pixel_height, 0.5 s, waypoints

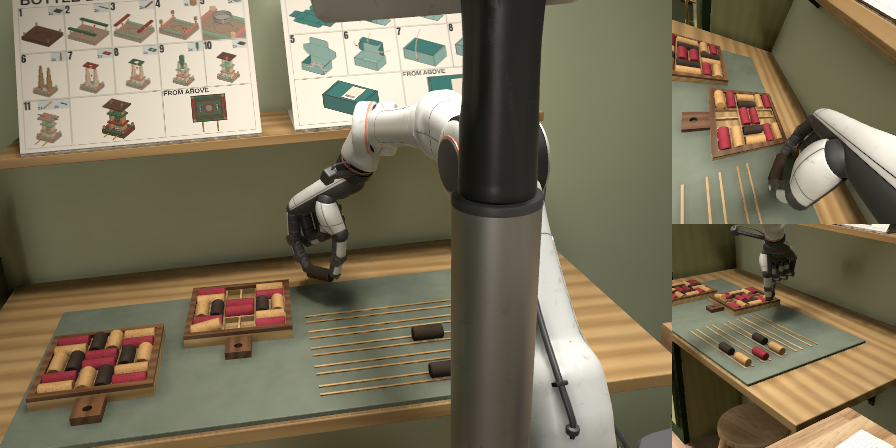R -59 534 1163, 3 100 -6, -77 6 63, 27, tips 21 34 176, 22 101 178, 9 64 89, -15 61 80, -31 60 72. Base. Camera 629, -2 36 93, 100 6 0

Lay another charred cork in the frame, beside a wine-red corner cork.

R274264095500543498485t500510498i500489498m500500500r500501500l501500500 B500500500
